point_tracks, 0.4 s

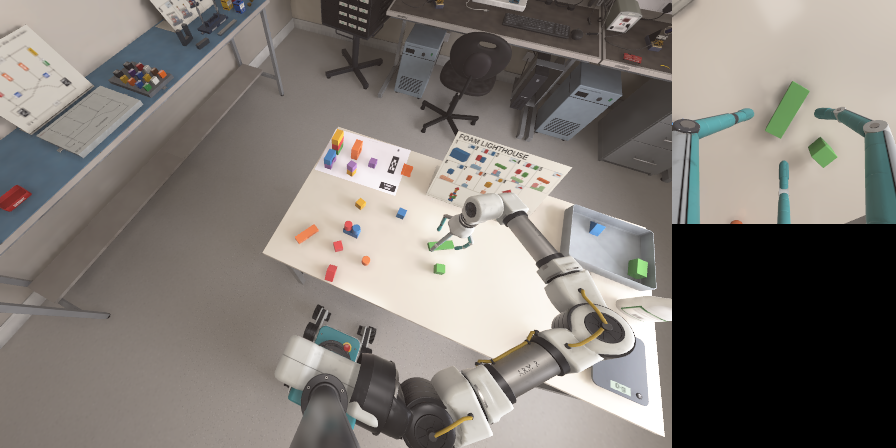R 431 73 973, 0 42 91, 8 91 -42, 98, tips 0 -55 199, 48 28 200, -48 27 200. Camera 988, -1 -42 -91
0: (455.0, 229.5, 0.864)
1: (438.0, 227.8, 0.998)
2: (445.6, 255.1, 0.949)
3: (0.000, -0.055, 0.199)
4: (0.048, 0.028, 0.200)
5: (-0.048, 0.027, 0.200)

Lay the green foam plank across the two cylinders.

0: (458.5, 231.5, 0.873)
1: (441.3, 229.6, 1.007)
2: (449.1, 256.7, 0.958)
